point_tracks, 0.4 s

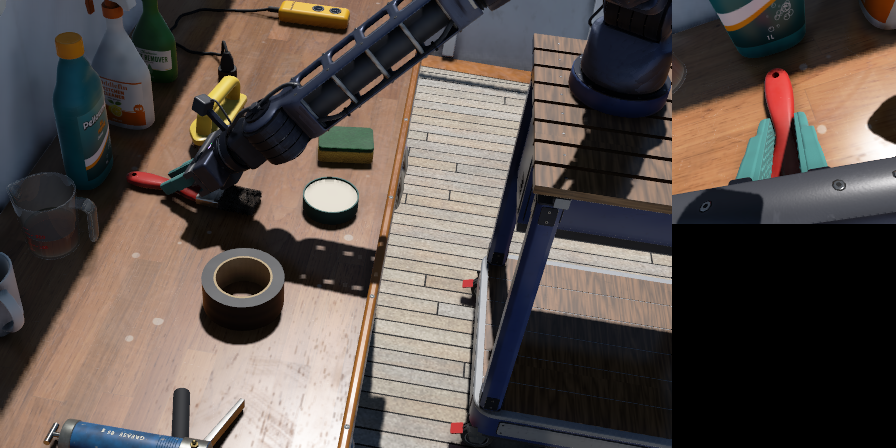R -262 -69 1369, -78 31 54, 26 -64 73, 22. Camera 899, 6 -74 -67
0: (225.6, 153.7, 1.304)
1: (167.4, 187.7, 1.354)
2: (177.7, 172.2, 1.384)

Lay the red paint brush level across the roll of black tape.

0: (231.9, 119.2, 1.253)
1: (172.2, 156.7, 1.302)
2: (175.7, 148.9, 1.317)
